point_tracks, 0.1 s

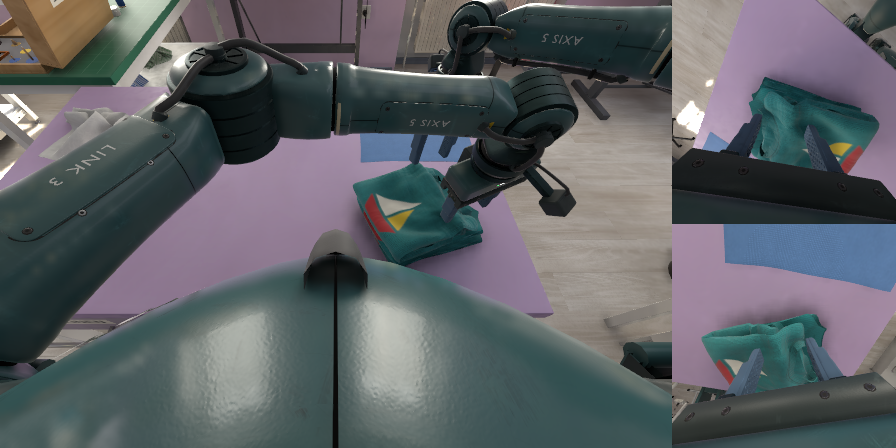R 185 -139 540, -5 65 76, 92 -26 28, 60. L 221 -29 470, 10 42 90, -92 38 -7, 60. Base. Head 0 57. Camera 1311, 0 -54 -84
0: (452.2, 90.4, 0.449)
1: (411.9, 156.2, 0.529)
2: (445.6, 148.7, 0.552)
10: (494.4, 162.7, 0.362)
11: (443.6, 214.7, 0.467)
12: (485.3, 197.3, 0.473)
base: (0.000, 0.000, 0.000)
head: (-0.001, 1.000)

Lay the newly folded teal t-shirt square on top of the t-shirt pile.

0: (456.8, 76.0, 0.432)
1: (414.4, 146.2, 0.512)
2: (449.1, 138.9, 0.535)
10: (497.7, 152.1, 0.341)
11: (443.7, 209.1, 0.447)
12: (487.3, 190.9, 0.453)
